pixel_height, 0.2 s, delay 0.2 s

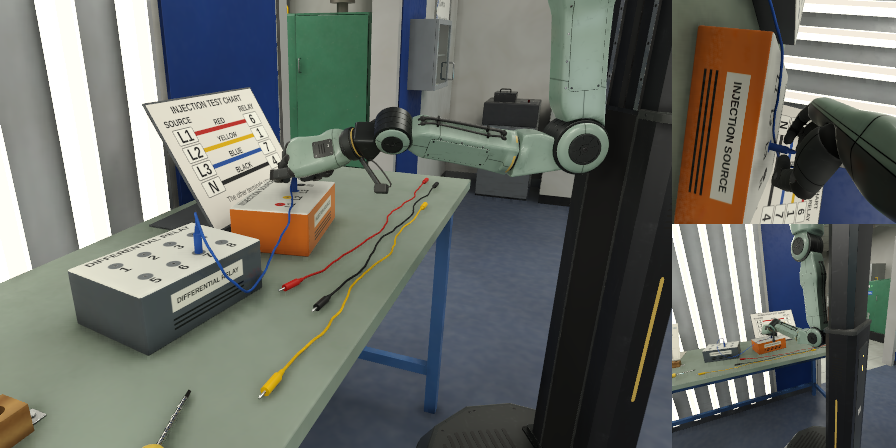R -92 285 1078, -40 51 76, -91 -9 -41, 10, tips 21 36 128, 24 78 130, 8 53 82, -13 50 72. Base. Camera 400, 0 34 94, 100 0 0

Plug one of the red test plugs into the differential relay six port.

R296172133499501500501t500499500i500500500m500500508r500498507 B500500500
